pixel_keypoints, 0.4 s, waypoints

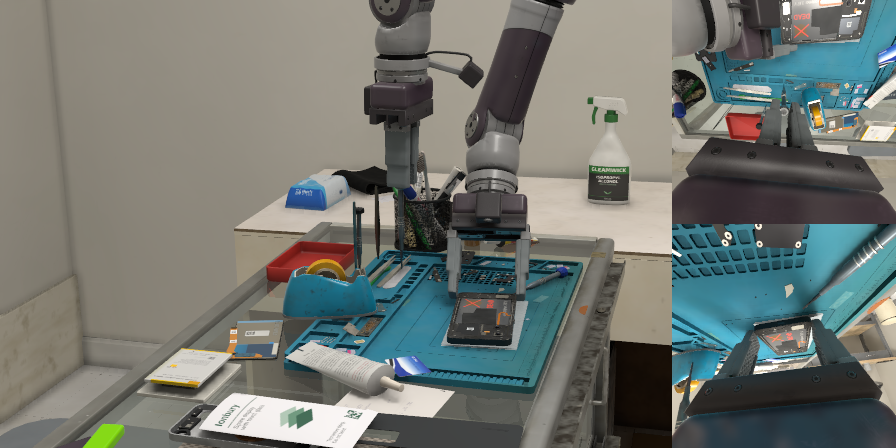R 193 82 1430, -9 93 -36, 98 2 -19, 74. L 84 -61 1427, 2 96 27, -43 25 -87, 14. Base. Camera 486, -3 -96 -26

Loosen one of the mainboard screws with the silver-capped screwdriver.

R653464499614591500684595500 L570291476563436485578433469 B500500500
